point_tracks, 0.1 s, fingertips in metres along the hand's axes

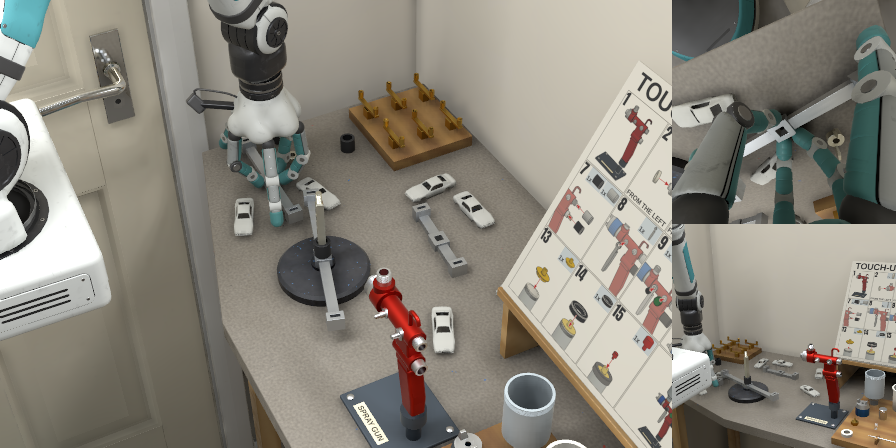R -94 -71 1621, 4 75 66, 90 -31 29, 20, tips 0 -18 146, 99 -32 140, 10 15 145, -10 15 146, -97 -31 141. Base. Camera 1030, -4 -75 -66
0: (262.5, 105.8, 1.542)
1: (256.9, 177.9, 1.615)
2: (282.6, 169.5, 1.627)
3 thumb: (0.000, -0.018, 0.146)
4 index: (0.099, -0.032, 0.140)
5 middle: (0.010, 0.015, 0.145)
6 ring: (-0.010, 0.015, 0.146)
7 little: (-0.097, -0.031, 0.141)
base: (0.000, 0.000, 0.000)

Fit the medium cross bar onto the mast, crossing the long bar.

0: (261.3, 92.3, 1.526)
1: (260.5, 164.2, 1.601)
2: (276.9, 158.9, 1.609)
3 thumb: (0.000, -0.008, 0.140)
4 index: (0.094, -0.030, 0.143)
5 middle: (0.008, 0.007, 0.142)
6 ring: (-0.007, 0.007, 0.142)
7 little: (-0.094, -0.030, 0.143)
